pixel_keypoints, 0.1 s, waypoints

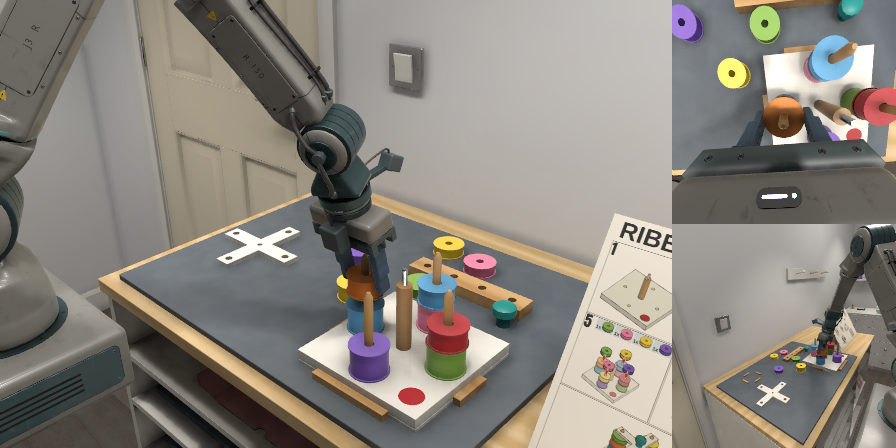R 41 74 954, 21 79 57, 71 28 -65, 54. Base. Camera 597, -3 -90 -43

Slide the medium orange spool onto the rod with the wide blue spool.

R511492508512581504544603511 B500500500
